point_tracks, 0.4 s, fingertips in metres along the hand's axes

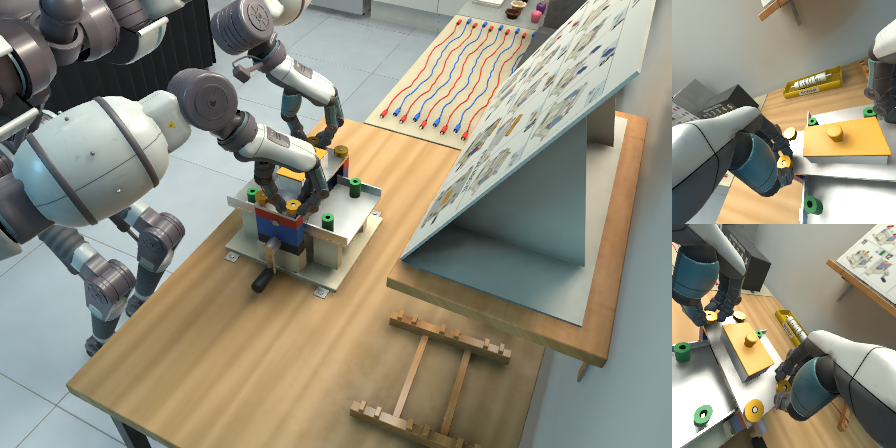R -79 -37 963, -1 73 69, 99 -6 8, 16, tips 22 42 152, 34 78 155, 8 78 154. L -50 -171 1107, -2 72 69, -100 2 -5, 15, tips 22 -43 152, 35 -78 154, 9 -77 153. Base. Camera 1607, 1 -73 -68
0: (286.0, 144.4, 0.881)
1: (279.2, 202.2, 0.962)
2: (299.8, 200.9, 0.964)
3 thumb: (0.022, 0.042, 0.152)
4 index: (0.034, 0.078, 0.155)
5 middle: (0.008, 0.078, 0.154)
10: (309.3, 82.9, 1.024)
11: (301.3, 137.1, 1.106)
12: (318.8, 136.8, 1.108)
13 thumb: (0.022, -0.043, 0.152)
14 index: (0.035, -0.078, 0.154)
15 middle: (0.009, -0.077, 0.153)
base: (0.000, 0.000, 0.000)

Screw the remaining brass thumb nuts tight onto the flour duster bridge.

0: (286.3, 143.9, 0.882)
1: (285.4, 198.8, 0.968)
2: (294.3, 203.8, 0.959)
3 thumb: (0.022, 0.051, 0.149)
4 index: (0.033, 0.072, 0.153)
5 middle: (0.008, 0.073, 0.152)
10: (309.4, 82.9, 1.025)
11: (306.4, 135.2, 1.112)
12: (314.2, 138.9, 1.104)
13 thumb: (0.023, -0.057, 0.147)
14 index: (0.032, -0.069, 0.152)
15 middle: (0.009, -0.073, 0.151)
